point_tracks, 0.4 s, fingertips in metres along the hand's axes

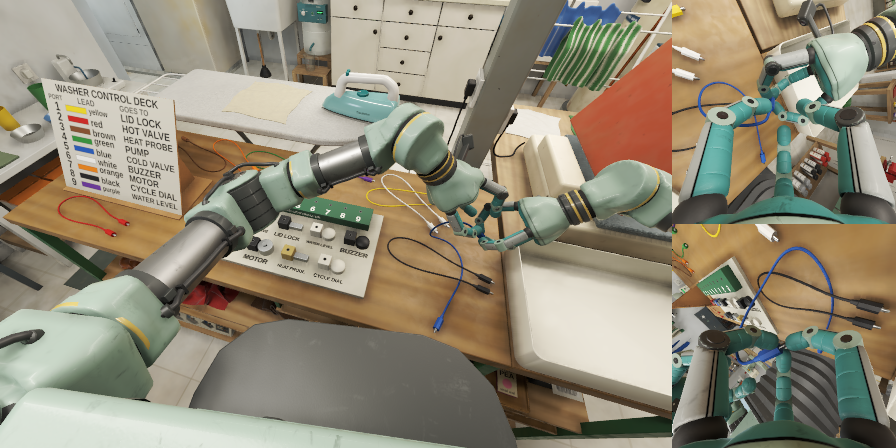R 305 33 579, -70 38 61, 25 92 -29, 11, tips 0 -16 132, 10 5 132, -11 6 132. L 277 -13 524, 71 49 51, 70 -38 -61, 33, tips 0 25 146, 22 -12 147, -21 -12 146. Base. Camera 1408, 0 -63 -78
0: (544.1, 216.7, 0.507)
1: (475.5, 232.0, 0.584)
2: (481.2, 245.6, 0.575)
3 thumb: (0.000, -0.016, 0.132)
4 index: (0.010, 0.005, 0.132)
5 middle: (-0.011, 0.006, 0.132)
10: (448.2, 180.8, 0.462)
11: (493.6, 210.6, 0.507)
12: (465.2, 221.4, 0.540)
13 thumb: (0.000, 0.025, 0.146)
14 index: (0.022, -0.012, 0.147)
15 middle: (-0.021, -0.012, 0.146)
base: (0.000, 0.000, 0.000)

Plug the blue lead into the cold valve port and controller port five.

0: (543.8, 216.6, 0.507)
1: (476.2, 234.2, 0.582)
2: (480.0, 243.1, 0.576)
3 thumb: (0.000, -0.010, 0.129)
4 index: (0.008, 0.003, 0.130)
5 middle: (-0.006, 0.000, 0.127)
10: (444.1, 196.5, 0.491)
11: (483.8, 224.5, 0.541)
12: (464.3, 231.6, 0.564)
13 thumb: (0.000, 0.017, 0.145)
14 index: (0.013, -0.007, 0.144)
15 middle: (-0.013, -0.008, 0.144)
